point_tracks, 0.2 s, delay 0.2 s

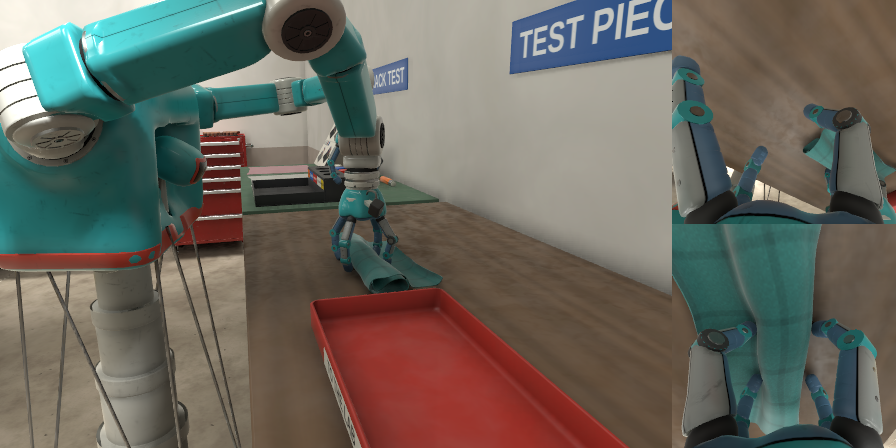R 47 60 834, 2 97 22, -83 -11 54, 80, tips 0 -46 123, 47 0 123, 0 47 123, -46 0 123. L 44 -104 1066, 2 97 23, 100 -4 8, 60, tips 0 37 123, 96 0 109, 0 -37 123, -96 0 108. Base. Camera 267, -3 -97 -23
0: (361.1, 189.9, 0.807)
1: (386.7, 260.9, 0.807)
2: (338.3, 252.8, 0.861)
3: (0.000, -0.046, 0.123)
4: (0.047, 0.000, 0.123)
5: (0.000, 0.047, 0.123)
6: (-0.046, 0.000, 0.123)
10: (353.4, 123.6, 1.039)
11: (371.7, 176.9, 1.070)
12: (336.6, 178.1, 1.063)
13: (0.000, 0.037, 0.123)
14: (0.096, 0.000, 0.109)
15: (0.000, -0.037, 0.123)
16: (-0.096, 0.000, 0.108)
base: (0.000, 0.000, 0.000)

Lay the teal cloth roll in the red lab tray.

0: (361.0, 191.4, 0.808)
1: (382.5, 261.5, 0.812)
2: (342.1, 254.7, 0.857)
3: (0.000, -0.034, 0.123)
4: (0.035, 0.000, 0.123)
5: (0.000, 0.035, 0.123)
6: (-0.035, 0.000, 0.123)
10: (353.5, 123.6, 1.039)
11: (371.8, 176.9, 1.070)
12: (336.7, 178.2, 1.063)
14: (0.096, 0.000, 0.108)
